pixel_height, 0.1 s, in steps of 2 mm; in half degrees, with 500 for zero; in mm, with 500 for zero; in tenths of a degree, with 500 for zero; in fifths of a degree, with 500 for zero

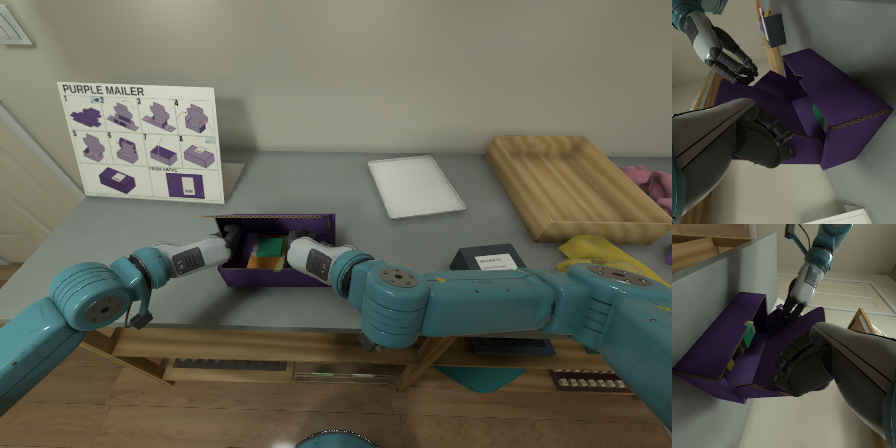R -33 394 299, 5 60 80, -97 -17 18, 7, tips 16 37 122, 20 58 124, 4 60 124. L -221 422 342, -4 47 88, -99 11 -11, 0, tips 15 -40 124, 21 -53 125, 5 -54 125. Base. Head 0 49. Camera 1352, 0 75 66, 100 0 0

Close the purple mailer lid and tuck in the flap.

R311244483485505509509t499494502i501504501m500503501 L224234465500500500500t502491497i499507497m500501500 B500500500
